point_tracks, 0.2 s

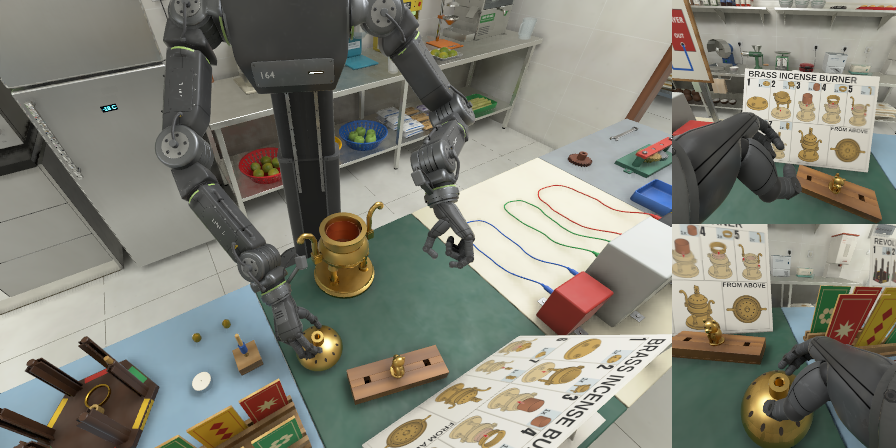R -42 242 687, 62 57 54, -2 69 -72, 43, tips 13 11 104, 19 67 105, 4 67 105, -8 34 56, -18 32 50. L 200 75 607, -37 92 13, -81 -39 45, 13, tips 14 -22 91, 14 -57 92, 6 -36 62, -8 -33 56, -18 -33 50. Base. Camera 705, -4 -72 -69
0: (275.2, 312.5, 0.623)
1: (316.4, 322.8, 0.710)
2: (314.6, 350.9, 0.664)
3: (0.013, 0.011, 0.104)
4: (0.019, 0.067, 0.105)
5: (0.004, 0.067, 0.105)
6: (-0.008, 0.034, 0.056)
7: (-0.018, 0.032, 0.050)
10: (467.7, 203.9, 0.591)
11: (432.6, 259.0, 0.614)
12: (449.0, 266.7, 0.600)
13: (0.014, -0.022, 0.091)
14: (0.014, -0.057, 0.092)
15: (0.006, -0.036, 0.062)
16: (-0.008, -0.033, 0.056)
17: (-0.018, -0.033, 0.050)
base: (0.000, 0.000, 0.000)

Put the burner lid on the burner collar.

0: (275.3, 312.5, 0.623)
1: (316.2, 327.4, 0.702)
2: (315.0, 345.7, 0.672)
3: (0.015, 0.027, 0.104)
4: (0.018, 0.060, 0.105)
5: (0.003, 0.060, 0.106)
6: (-0.008, 0.034, 0.055)
10: (467.8, 203.9, 0.591)
11: (432.6, 259.1, 0.614)
12: (449.1, 266.7, 0.600)
13: (0.014, -0.021, 0.090)
17: (-0.018, -0.032, 0.050)
